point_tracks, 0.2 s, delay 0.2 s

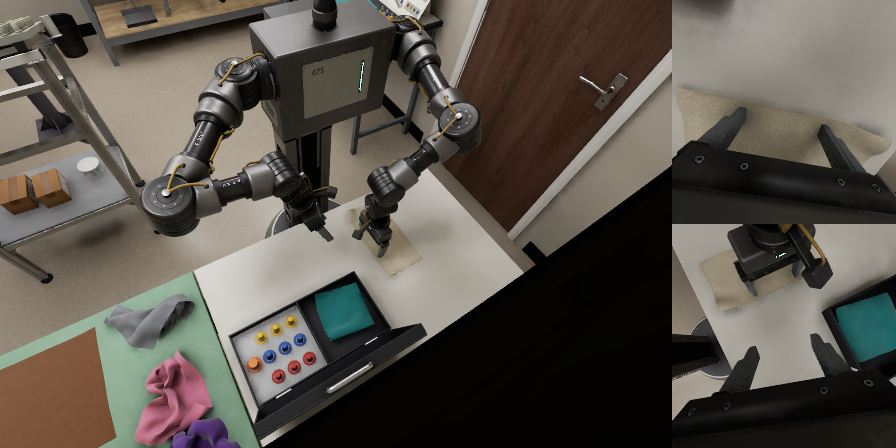R -32 10 1024, 41 52 75, 27 72 -64, 72. L 117 57 1141, -4 55 84, -51 -73 45, 100. Base. Camera 1835, 5 -54 -84
0: (305.0, 203.6, 0.934)
1: (320.5, 215.4, 1.053)
2: (328.2, 237.9, 0.994)
10: (375.6, 220.1, 1.040)
11: (360.6, 226.8, 1.168)
12: (380.7, 254.3, 1.114)
base: (0.000, 0.000, 0.000)

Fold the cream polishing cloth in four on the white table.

0: (304.9, 203.6, 0.934)
1: (320.5, 215.4, 1.053)
2: (328.2, 237.9, 0.994)
10: (370.9, 215.3, 1.049)
11: (356.7, 222.3, 1.177)
12: (376.2, 249.6, 1.122)
base: (0.000, 0.000, 0.001)
